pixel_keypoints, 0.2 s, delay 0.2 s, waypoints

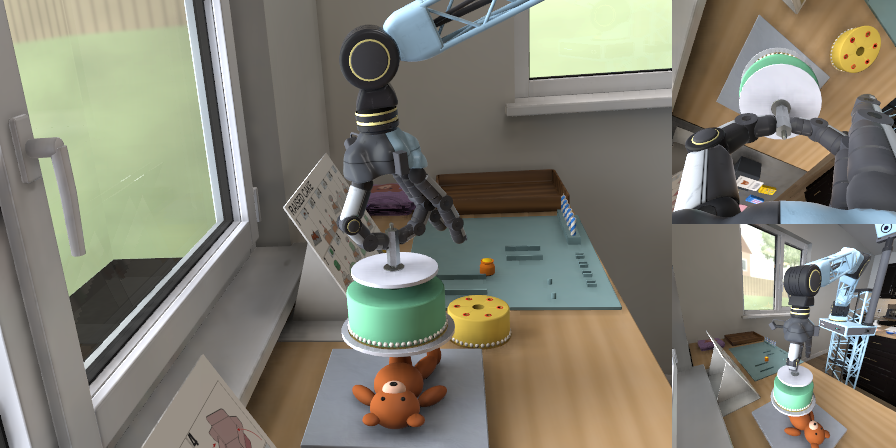R 87 29 1067, 15 93 33, 90 -27 34, 12, tips 0 -20 157, 30 101 174, 0 15 160, -30 95 176. Camera 1398, -9 -95 -31

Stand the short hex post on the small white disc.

R547413499547533497565522504t500498500i500502500m500501500r500500500
